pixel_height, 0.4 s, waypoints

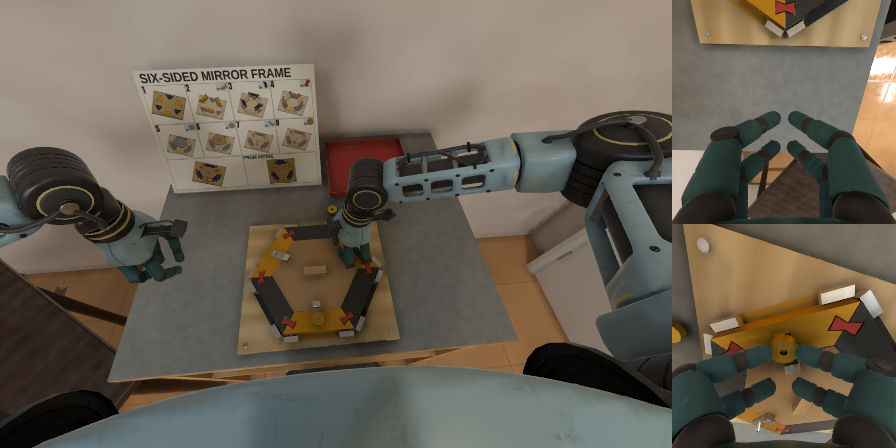R 20 548 271, -15 99 -5, 35 1 -94, 19, tips 18 -18 108, 19 17 108, -19 15 108, -19 -16 108. L -313 447 192, 0 100 0, 10 0 -99, 7, tips 19 12 131, 19 -11 131, -19 -12 131, -19 11 131. Base. Head -5 58. Camera 587, 0 85 53, 100 0 0

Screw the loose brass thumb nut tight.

R344242038499605500485t500501499i500497499m500498499r500502499 L166262140500500500501i500500500m500500500r500500500 B500500500
